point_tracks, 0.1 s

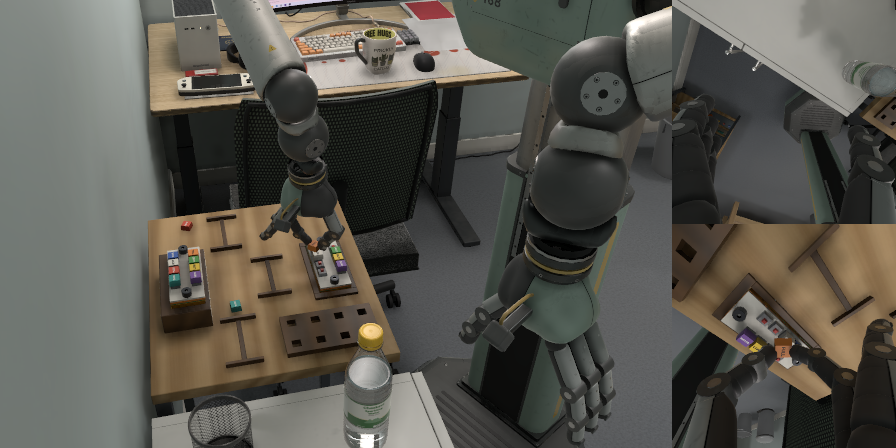R -39 27 1177, 4 68 73, -91 -27 31, 12, tips 0 -16 145, 23 86 142, 0 13 146, -23 88 141. L 196 152 688, -1 80 60, -65 -46 60, 126, tips 0 76 145, 23 -74 147, 0 -74 147, -23 -74 147. Camera 1629, 1 -80 -60
0: (308.0, 189.2, 1.089)
1: (321.1, 241.1, 1.172)
2: (304.9, 236.0, 1.182)
3: (0.000, -0.016, 0.145)
4: (0.023, 0.086, 0.142)
5: (0.000, 0.013, 0.146)
6: (-0.023, 0.088, 0.141)
10: (549.2, 284.5, 0.616)
11: (470.7, 331.7, 0.732)
12: (588.7, 416.5, 0.644)
13: (0.000, 0.076, 0.145)
14: (0.023, -0.074, 0.147)
15: (0.000, -0.074, 0.147)
16: (-0.023, -0.074, 0.147)

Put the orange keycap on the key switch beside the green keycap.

0: (324.8, 184.8, 1.114)
1: (329.7, 233.0, 1.203)
2: (318.5, 232.9, 1.202)
3: (0.000, -0.011, 0.143)
4: (0.023, 0.092, 0.138)
5: (0.000, 0.006, 0.143)
6: (-0.023, 0.091, 0.139)
10: (549.5, 284.7, 0.616)
11: (470.9, 331.8, 0.732)
12: (589.0, 416.6, 0.645)
